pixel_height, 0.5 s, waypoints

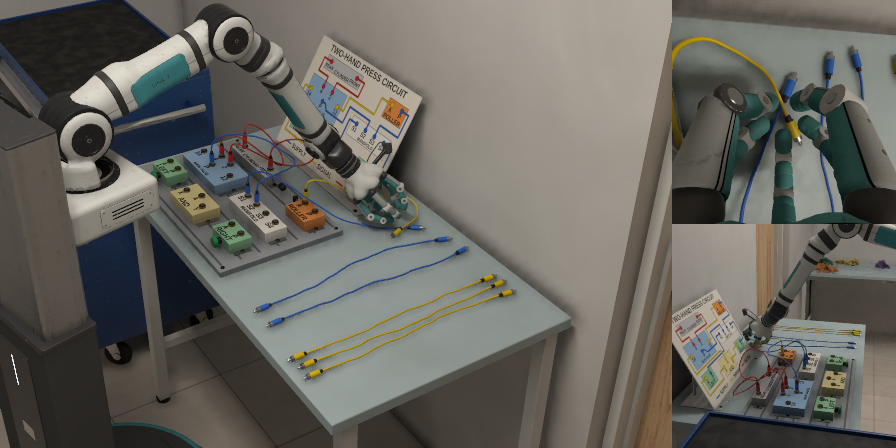R 147 1296 2013, 70 71 -8, -33 22 -92, 28, tips 0 -22 146, 21 -7 147, 13 18 147, -14 18 147, -22 -7 147. Base. Camera 1346, 0 55 83, 100 0 0

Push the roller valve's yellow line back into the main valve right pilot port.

R407220025501492500500t500500500i500500500m500500500r501501499l500500501 B500500499
